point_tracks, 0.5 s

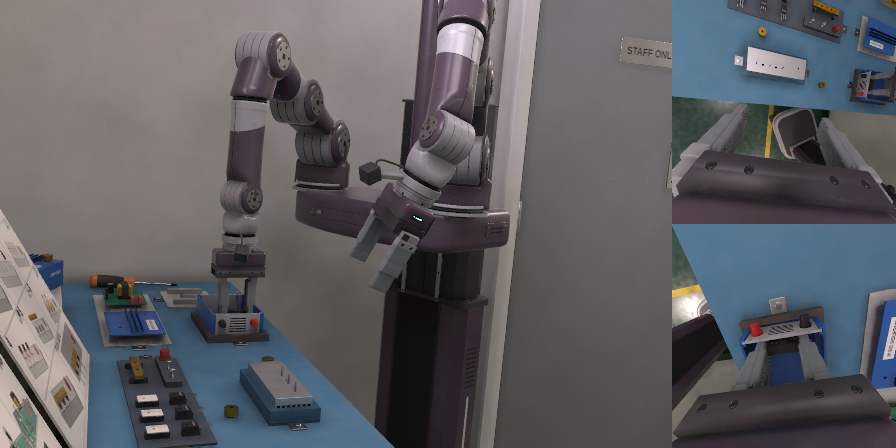R -193 170 1462, -7 99 12, -93 -2 -35, 39. L 52 64 1144, -48 84 23, -25 -39 88, 94. Base. Camera 431, 7 -99 -14
0: (238.0, 250.1, 1.447)
1: (249.8, 311.0, 1.473)
2: (219.8, 311.8, 1.452)
10: (409.5, 197.8, 1.116)
11: (358.6, 249.6, 1.194)
12: (380.8, 282.9, 1.093)
base: (0.000, 0.000, 0.000)

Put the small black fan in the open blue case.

0: (237.4, 254.0, 1.449)
1: (246.8, 315.0, 1.472)
2: (221.7, 315.6, 1.455)
10: (409.4, 197.8, 1.116)
11: (358.6, 249.6, 1.194)
12: (380.8, 282.9, 1.093)
base: (0.000, 0.000, 0.001)
